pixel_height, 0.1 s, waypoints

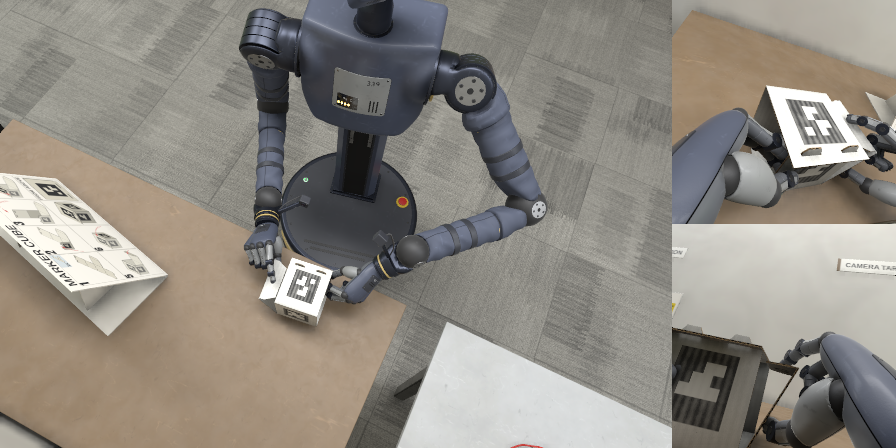R -100 1134 361, 22 32 -92, -24 -90 -37, 33, tips 13 16 124, 21 87 126, 6 41 64, -10 38 59, -21 37 54. L 16 1134 354, -78 54 31, 32 -7 94, 0, tips 15 -39 124, 24 -49 125, 6 -50 125, -10 -43 55, -22 -42 50. Base. Camera 1196, 3 91 40, 100 -4 0

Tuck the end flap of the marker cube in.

R278276069506500516490t500508500i499496500m500500500r500500500l501500500 L324280057501500500500t506462478i494519490m497521486r500500500l501500500 B500500500
